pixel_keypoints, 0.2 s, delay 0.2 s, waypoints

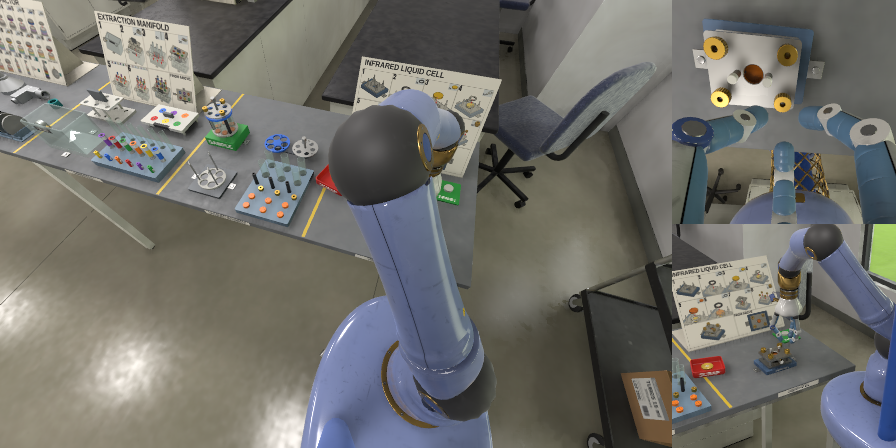R 204 -45 724, 0 53 85, 73 58 -36, 29, tips 0 -23 147, 19 11 147, -19 11 146. Base. Camera 703, 0 -53 -85

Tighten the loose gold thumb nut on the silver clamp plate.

R588421377558457408589488382t500480500i519510500m481510500 B500500500
